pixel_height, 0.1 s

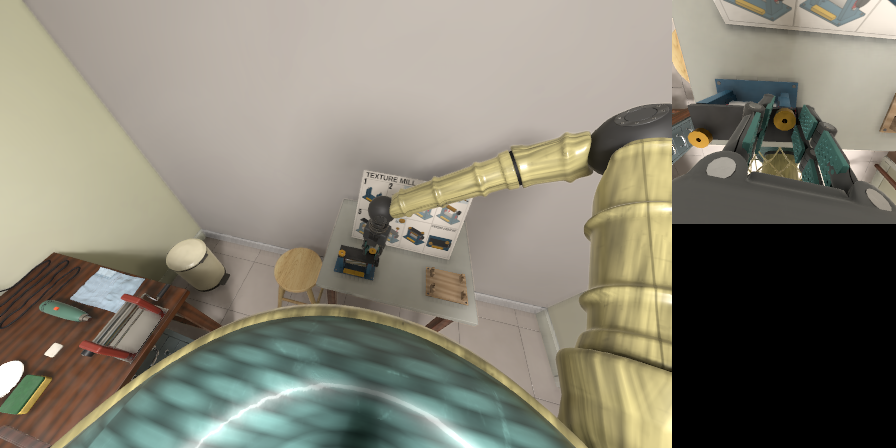R 141 739 457, 0 100 0, 88 0 -48, 35. Camera 862, 0 78 62, 100 0 0

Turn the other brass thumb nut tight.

R372249123500450500500
